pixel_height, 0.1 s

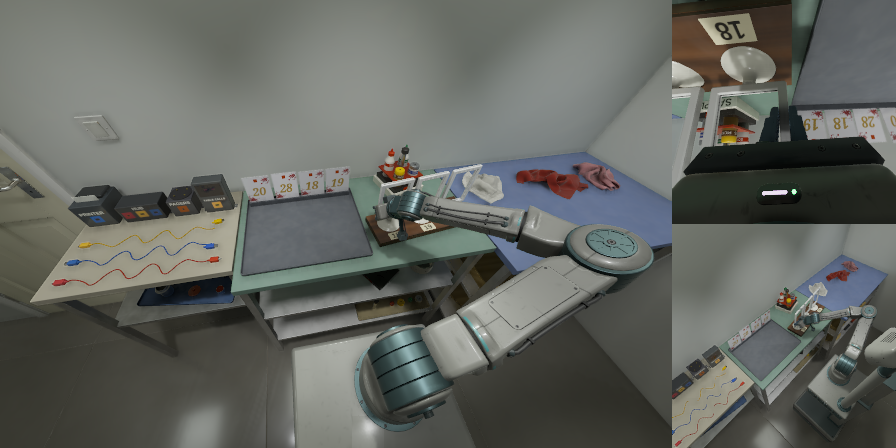R 164 592 600, -20 73 65, -95 1 -30, 13. Base. Camera 716, 0 74 67, 100 0 0

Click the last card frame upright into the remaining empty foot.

R379211121500500500487 B500500500
